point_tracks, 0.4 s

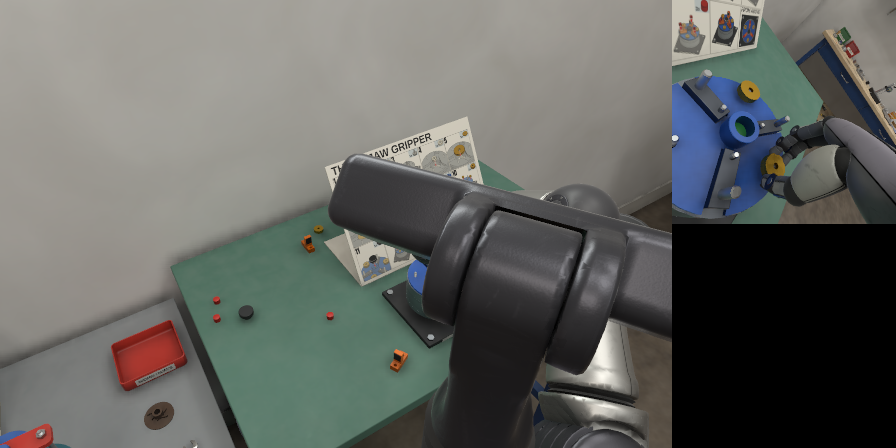R 251 129 1008, 5 77 64, 86 -36 36, 17, tips 12 25 104, 21 54 105, 6 54 105, -8 36 46. Base. Camera 1721, -5 -77 -64
0: (461.7, 242.1, 0.932)
1: (448.1, 288.4, 1.002)
2: (461.8, 281.2, 1.015)
3: (0.012, 0.025, 0.104)
4: (0.021, 0.054, 0.105)
5: (0.006, 0.054, 0.105)
6: (-0.008, 0.036, 0.046)
base: (0.000, 0.000, 0.000)

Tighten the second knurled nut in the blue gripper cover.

0: (462.0, 241.8, 0.932)
1: (450.0, 285.0, 1.009)
2: (460.4, 283.7, 1.010)
3: (0.018, 0.053, 0.092)
4: (0.018, 0.039, 0.100)
5: (0.005, 0.040, 0.099)
6: (-0.008, 0.036, 0.047)
